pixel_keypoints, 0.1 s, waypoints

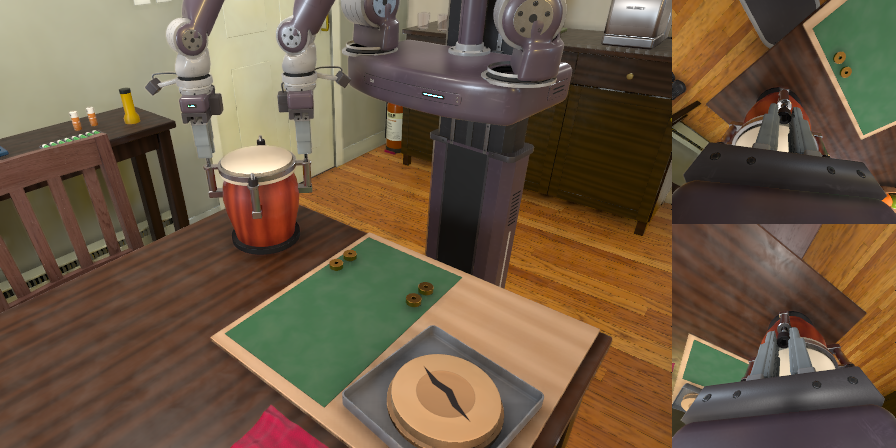R -274 -156 1015, 2 86 50, -4 -50 86, 18. L -67 -167 1023, 4 86 51, 4 51 -86, 18. Base. Camera 597, -3 -86 -51

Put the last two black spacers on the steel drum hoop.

R362304501369392505372385496 L464298501468386504468379496 B500500500
